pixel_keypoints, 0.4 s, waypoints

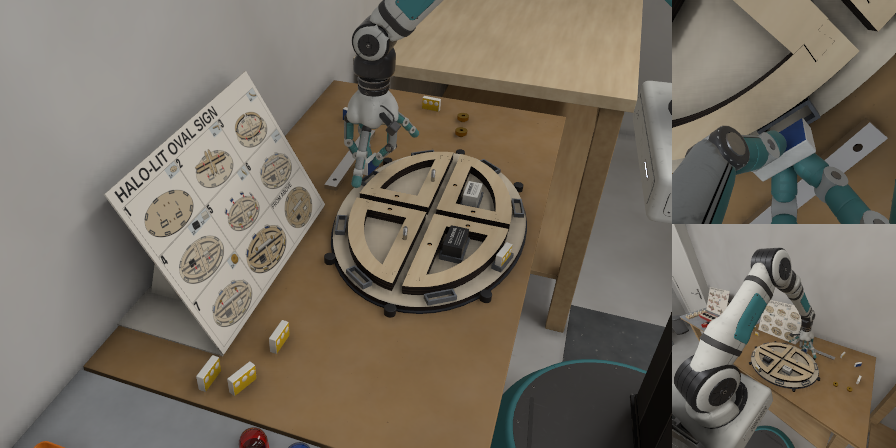R 71 -135 1379, 0 79 61, -83 -34 45, 11, tips 0 -11 147, 112 -36 130, 9 12 147, -8 12 147, -112 -36 129. Base. Camera 786, -1 -80 -60

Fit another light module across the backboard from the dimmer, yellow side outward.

R536324499537406500530402497t500510494i502499498m495492495r504493496l500500500 B500500500
